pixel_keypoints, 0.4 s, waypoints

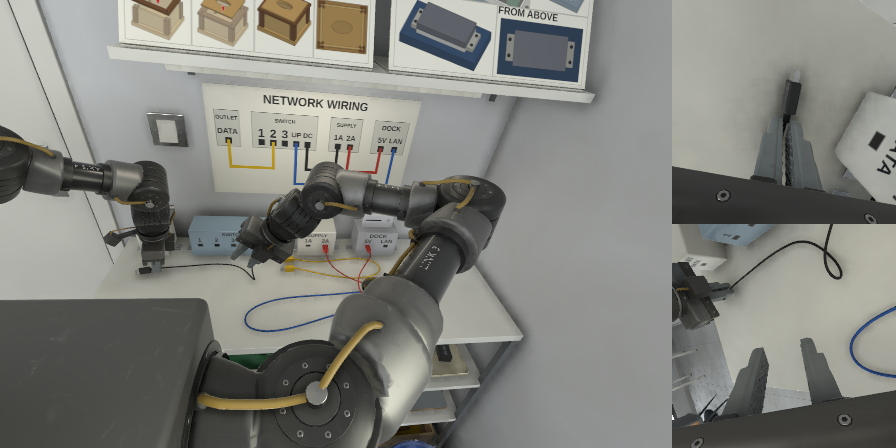R -209 78 715, -66 47 58, 75 49 45, 31. L -483 114 850, -30 71 64, -31 -71 64, 5. Base. Camera 654, 11 -81 -57

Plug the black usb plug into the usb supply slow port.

R436518508397541508416556509 L319516421333548451330556458 B500500500
